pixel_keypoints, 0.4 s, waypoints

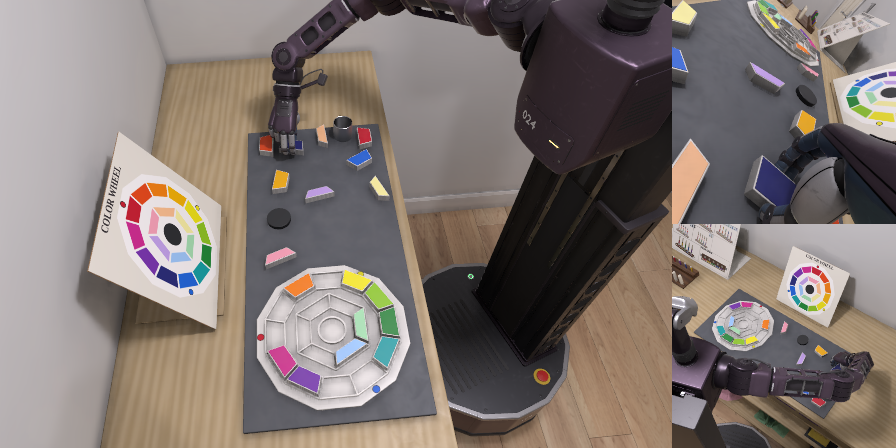R -106 -192 1214, 2 59 81, -16 80 -58, 28, tips 13 20 104, 20 60 105, 6 60 105, -8 34 53, -18 33 49. Base. Camera 893, -2 -59 -81

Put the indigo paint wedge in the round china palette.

R450312485457364483453379490t501512497i499492498m500493498r500500497l501500498 B500500500
